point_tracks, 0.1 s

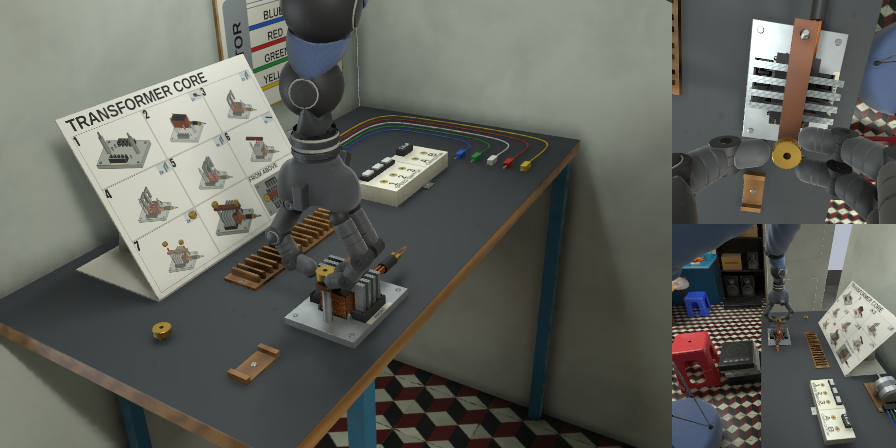R -16 71 931, 5 89 46, 88 18 -45, 23, tips 0 -24 159, 15 22 160, -15 22 160. Camera 1390, -5 -89 -46
0: (317.9, 195.1, 0.876)
1: (309.5, 272.6, 0.940)
2: (337.2, 279.5, 0.921)
3: (0.000, -0.024, 0.159)
4: (0.015, 0.022, 0.160)
5: (-0.015, 0.022, 0.160)

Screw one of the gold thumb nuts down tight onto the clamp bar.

0: (317.4, 195.1, 0.876)
1: (307.2, 276.3, 0.932)
2: (338.9, 276.0, 0.928)
3: (0.000, -0.023, 0.159)
5: (-0.015, 0.021, 0.160)
